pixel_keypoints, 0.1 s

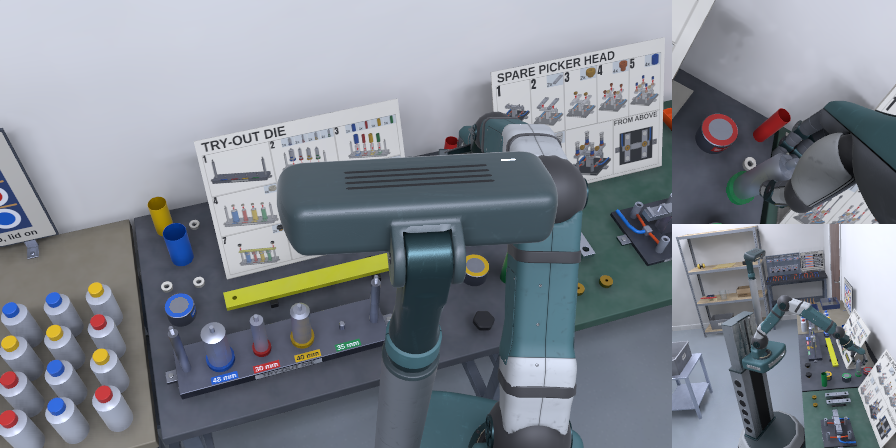R 276 -121 1438, 1 63 77, 3 -77 63, 25, tips 15 27 124, 21 67 125, 4 66 125. Base. Camera 1166, -1 -63 -77

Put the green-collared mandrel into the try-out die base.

R628334471621408476619392470t501515496i500491497m500495498
